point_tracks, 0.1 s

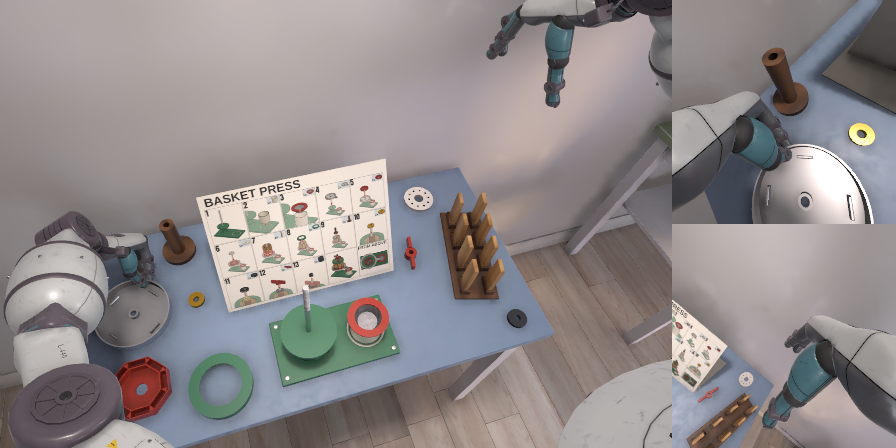R 323 -261 770, -3 56 83, -48 -74 48, 119, tips 21 -14 152, 30 130 154, 6 130 155. L -468 133 1095, 10 80 60, -9 61 -79, 0, tips 21 -48 152, 29 -64 154, 7 -66 154. Base. Camera 1018, 3 -56 -83
0: (553.4, 3.4, 0.670)
1: (551.9, 95.2, 0.737)
2: (496.8, 48.6, 0.803)
3: (0.021, -0.014, 0.152)
4: (0.030, 0.130, 0.154)
5: (0.006, 0.130, 0.155)
10: (124.4, 239.4, 1.024)
11: (141.4, 280.3, 1.088)
12: (144.9, 274.6, 1.103)
13: (0.021, -0.048, 0.152)
14: (0.029, -0.064, 0.154)
15: (0.007, -0.066, 0.154)
base: (0.000, 0.000, 0.000)

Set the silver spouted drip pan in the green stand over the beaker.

0: (553.6, 3.6, 0.670)
1: (552.0, 95.4, 0.736)
2: (497.0, 48.7, 0.803)
10: (123.8, 238.2, 1.020)
11: (140.8, 279.6, 1.083)
12: (144.5, 273.7, 1.099)
13: (0.025, -0.074, 0.141)
14: (0.029, -0.047, 0.146)
15: (0.007, -0.057, 0.149)
